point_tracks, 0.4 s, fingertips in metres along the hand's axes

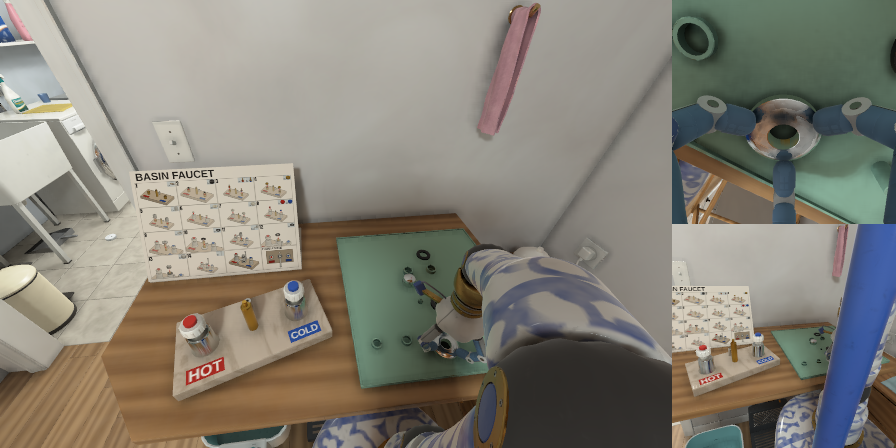R 239 262 558, 0 78 63, 97 -16 19, 45, tips 0 -31 132, 27 16 132, -27 16 133. Base. Camera 570, 0 -78 -62
0: (461.2, 312.5, 0.482)
1: (430.9, 346.7, 0.552)
2: (457.4, 339.0, 0.564)
3 thumb: (0.000, -0.031, 0.132)
4 index: (0.027, 0.016, 0.132)
5 middle: (-0.027, 0.016, 0.133)
base: (0.000, 0.000, 0.000)

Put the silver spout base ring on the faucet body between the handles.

0: (461.1, 311.9, 0.483)
1: (433.5, 345.8, 0.553)
2: (455.1, 339.5, 0.563)
3 thumb: (0.000, -0.023, 0.132)
4 index: (0.020, 0.011, 0.132)
5 middle: (-0.023, 0.014, 0.133)
